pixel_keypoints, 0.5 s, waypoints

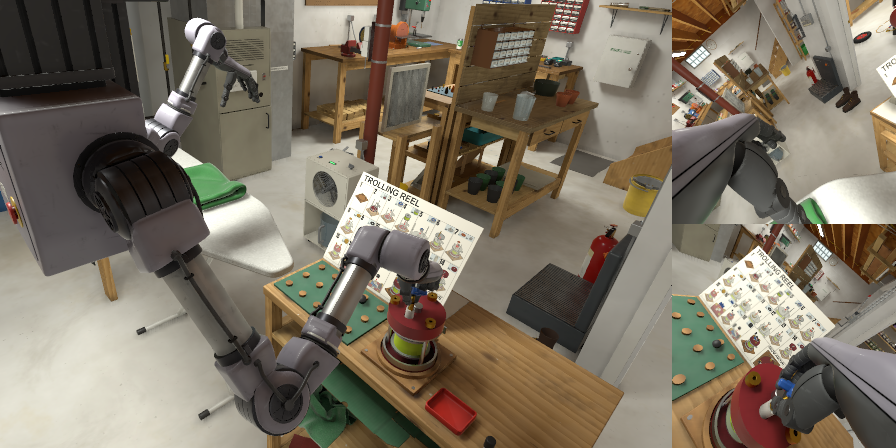R 164 162 964, 2 84 55, 47 -49 73, 4, tips 17 36 121, 22 60 123, 5 50 123, -12 43 56, -28 40 50. L -300 -385 1375, -7 86 51, -73 30 -61, 96, tips 15 12 123, 26 -105 124, 5 -106 125, -16 -106 122, -40 -102 103. Base. Camera 805, 7 -86 -51

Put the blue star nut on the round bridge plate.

R578542500572612503574603498t499502501i500502502m500500501r500500500l500500500 L402255500t500500500 B500500500
